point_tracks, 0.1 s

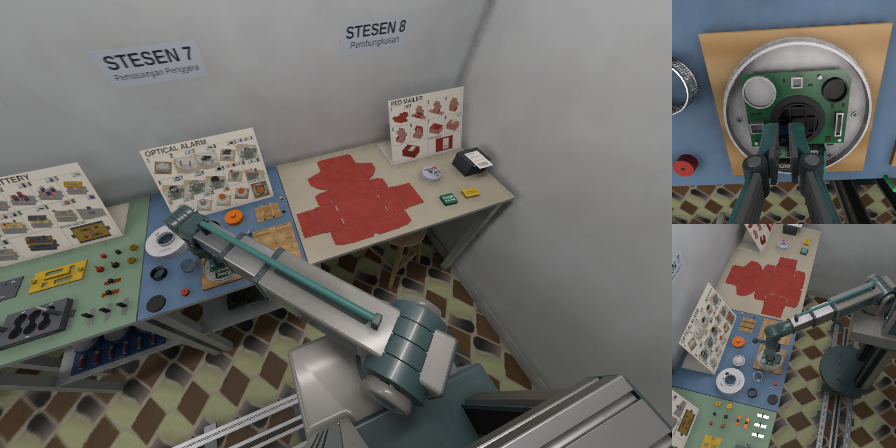R -430 126 864, 0 59 81, 94 -27 20, 8. Base. Camera 830, 0 -59 -81
0: (199.7, 240.4, 0.767)
1: (210.9, 259.3, 0.861)
2: (219.0, 257.0, 0.867)
base: (0.000, 0.000, 0.000)

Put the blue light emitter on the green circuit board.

0: (199.6, 241.6, 0.771)
1: (212.8, 259.8, 0.867)
2: (218.5, 258.0, 0.871)
